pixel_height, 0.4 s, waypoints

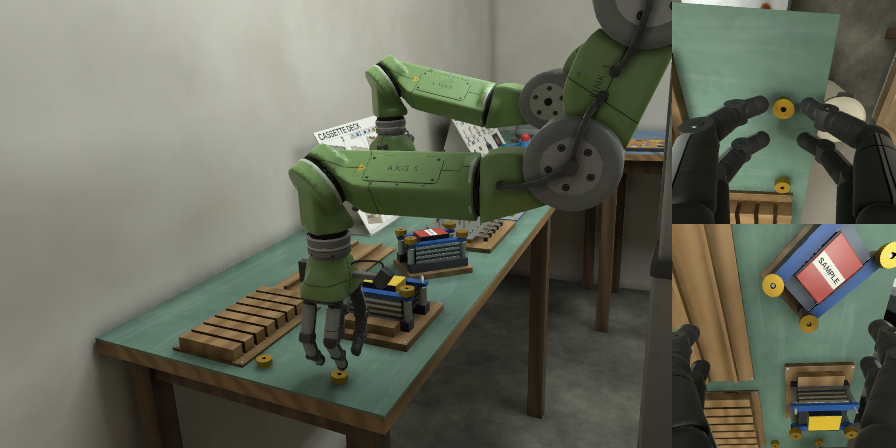R 98 314 1166, 0 100 0, 86 0 -50, 126, tips 18 -80 143, 18 80 143, -18 80 143, -18 -80 143. L -27 413 762, 0 100 0, -47 0 -88, 26, tips 18 21 146, 18 -21 147, -18 -21 147, -18 21 147. Base. Camera 464, -2 28 96, 100 7 0

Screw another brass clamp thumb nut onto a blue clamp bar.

R394206150t500500500i500500500m500499500r500500501 L338361034500501500481t500494498i500509497m500509497r500491497 B500500500
